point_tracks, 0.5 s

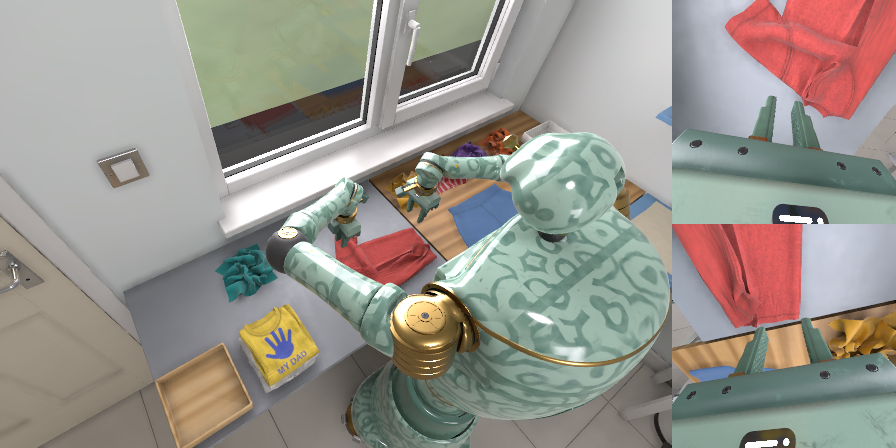R 262 -33 1197, -5 61 79, -54 -68 49, 44. L 17 51 1124, -5 62 78, 55 67 -50, 21. Base. Camera 1049, 5 -61 -79
0: (423.0, 188.0, 1.102)
1: (420.4, 219.4, 1.181)
2: (407.9, 206.6, 1.213)
10: (343.2, 214.8, 1.030)
11: (344.1, 244.1, 1.114)
12: (336.8, 234.9, 1.134)
base: (0.000, 0.000, 0.000)

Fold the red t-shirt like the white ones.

0: (416.0, 194.8, 1.103)
1: (416.6, 225.7, 1.181)
2: (406.9, 211.9, 1.217)
10: (337.8, 216.8, 1.029)
11: (340.0, 244.9, 1.115)
12: (333.2, 236.4, 1.134)
